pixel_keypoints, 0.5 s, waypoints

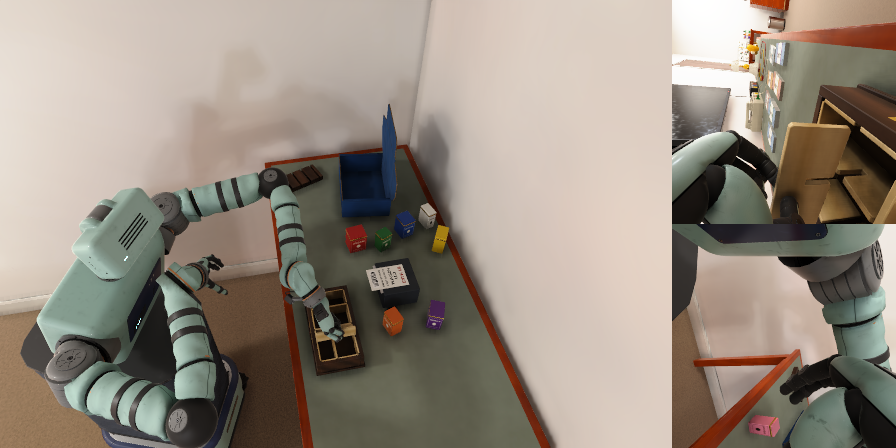R -300 142 1166, 48 43 76, -35 -70 62, 70, tips 13 -1 105, 18 81 106, 3 81 105. L 17 293 1212, 62 51 60, -20 -63 75, 0, tips 14 -31 90, 16 -45 92, 6 -38 52. Base. Camera 1956, 0 -66 -75

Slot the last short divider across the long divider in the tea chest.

R351555500388599502381563498t500500500i500500500m500500500 L475637507504657504505666504t503484489i503515489m500501501 B501499500
